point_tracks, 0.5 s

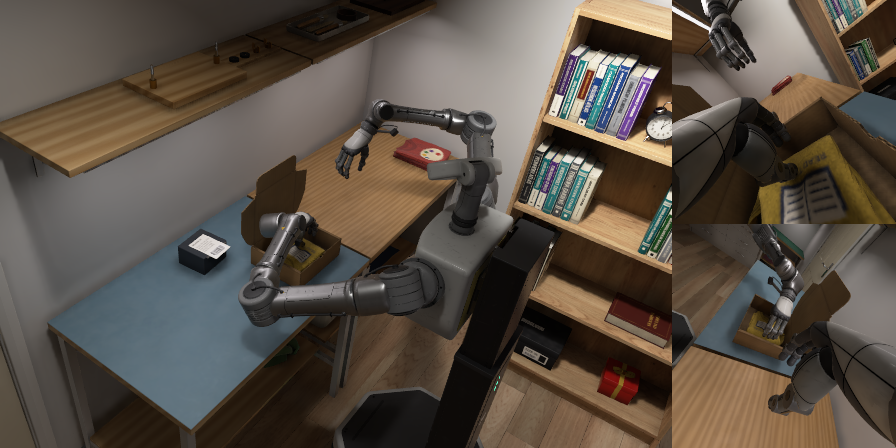R 62 -190 2165, -11 79 60, -75 33 -57, 58, tips 13 14 134, 25 88 136, 7 88 136, -12 88 132. L -100 48 2106, 11 56 82, -56 72 -42, 35, tips 14 -25 134, 25 -77 135, 7 -77 136, -12 -77 132. Base. Camera 2161, 10 -79 -60
0: (356.7, 140.6, 2.093)
1: (360.3, 166.8, 2.188)
2: (344.3, 172.9, 2.143)
3: (0.013, 0.014, 0.134)
4: (0.025, 0.088, 0.136)
5: (0.007, 0.088, 0.136)
6: (-0.012, 0.088, 0.132)
10: (301.0, 217.2, 2.008)
11: (301.8, 242.8, 2.094)
12: (310.9, 231.2, 2.117)
13: (0.014, -0.025, 0.134)
14: (0.025, -0.077, 0.135)
15: (0.007, -0.077, 0.136)
16: (-0.012, -0.077, 0.132)
base: (0.000, 0.000, 0.000)

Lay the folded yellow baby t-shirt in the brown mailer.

0: (356.7, 140.6, 2.093)
1: (360.2, 166.8, 2.188)
2: (344.3, 173.0, 2.143)
10: (301.0, 218.1, 2.011)
11: (304.8, 240.3, 2.108)
12: (314.5, 225.8, 2.125)
13: (0.014, -0.022, 0.134)
14: (0.025, -0.080, 0.135)
15: (0.007, -0.080, 0.136)
16: (-0.012, -0.080, 0.132)
